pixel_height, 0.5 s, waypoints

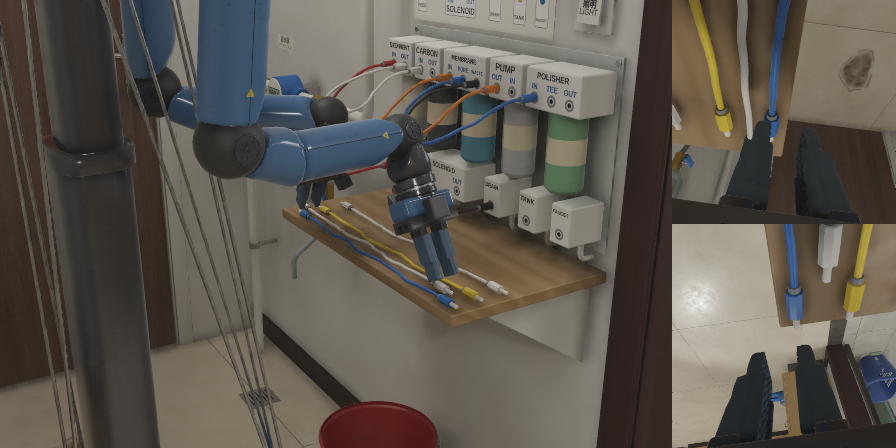R 159 522 1214, 28 88 -38, 83 -2 55, 22. L -65 534 1620, -20 87 45, -91 1 -42, 22. Base. Camera 590, -1 34 94, 100 2 0

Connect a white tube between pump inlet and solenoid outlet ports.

R495269053496509500500 L347192053501491501500 B500500500
